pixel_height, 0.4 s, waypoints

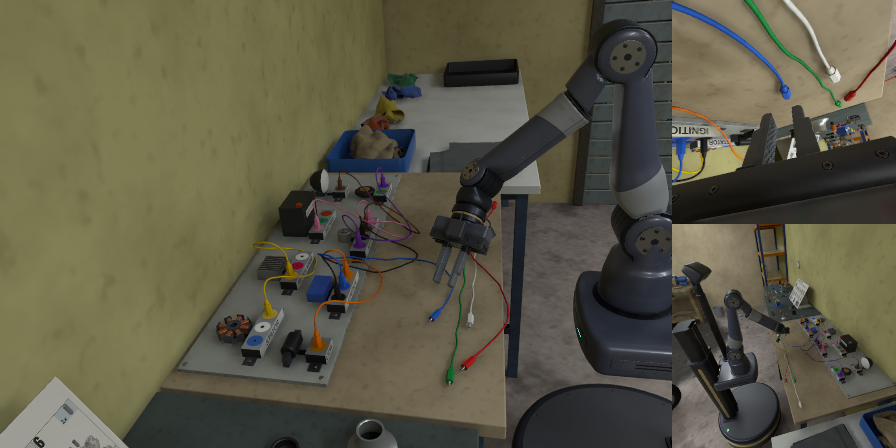R 151 625 913, -45 66 -60, 81 3 -58, 21. Base. Camera 684, -5 46 88, 99 11 0

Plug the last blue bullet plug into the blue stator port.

R445284048495505497500 B500500500
